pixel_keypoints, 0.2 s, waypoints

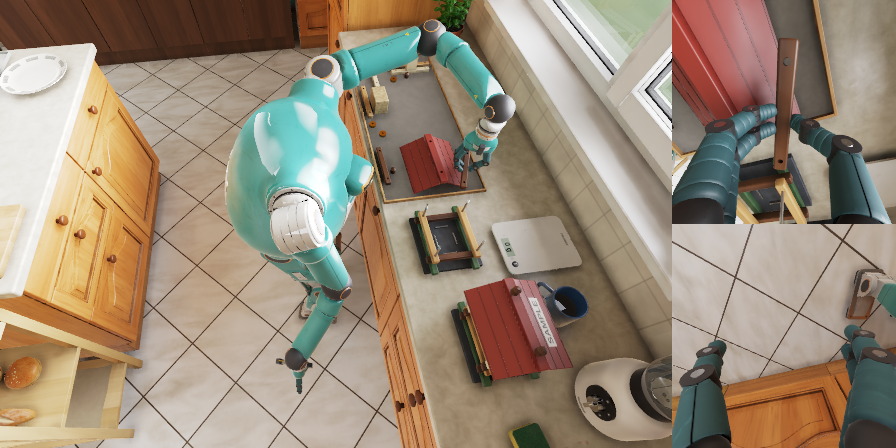R -127 550 1360, 1 50 87, 9 -86 50, 126, tips 0 -75 146, 12 74 147, -12 74 147. L 408 -180 1125, -4 49 87, 97 24 -8, 12, tips 0 14 145, 12 -15 147, -12 -15 146. Base. Camera 1866, 0 -50 -86

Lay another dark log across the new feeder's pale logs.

R463707500i500500500m500500500 L640381468628423471622418472t500476487i500520491m500520491 B500500500
